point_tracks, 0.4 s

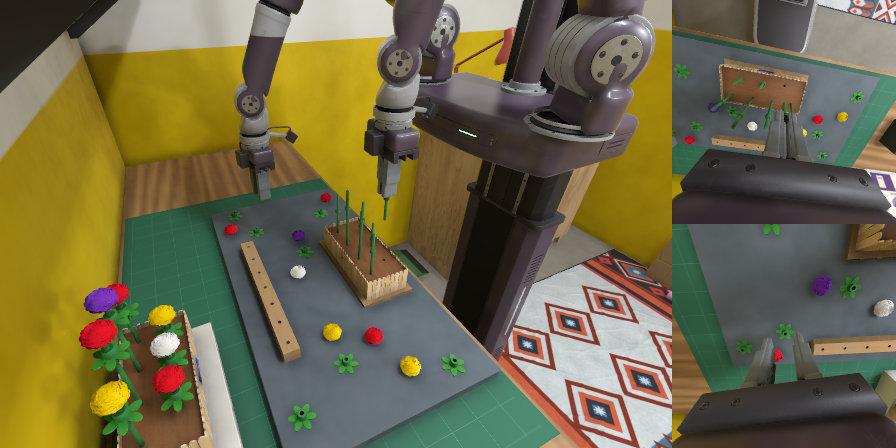R -187 -81 873, 0 83 55, 54 47 -70, 28. L 97 -67 656, 0 83 56, 42 51 -75, 5. Base. Camera 564, 0 -82 -57
0: (254.5, 144.9, 0.807)
1: (256.9, 186.8, 0.890)
2: (264.3, 194.5, 0.857)
10: (391.6, 124.9, 0.589)
11: (389.6, 190.3, 0.647)
12: (382.6, 184.6, 0.666)
base: (0.000, 0.000, 0.000)

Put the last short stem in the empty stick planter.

0: (230.3, 156.8, 0.871)
1: (234.1, 194.6, 0.955)
2: (240.9, 202.0, 0.923)
10: (387.9, 169.0, 0.637)
11: (385.8, 225.4, 0.697)
12: (380.7, 220.4, 0.712)
